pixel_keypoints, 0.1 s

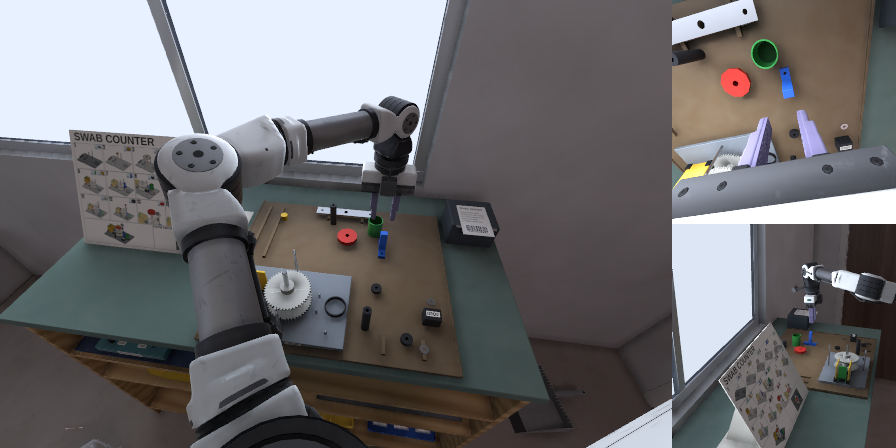R 111 -24 680, -1 78 63, 99 9 -10, 33. Base. Head -20 43. Camera 595, 0 -73 -69

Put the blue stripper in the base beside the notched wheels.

R555430524537491531560493531 B500500500 E499500
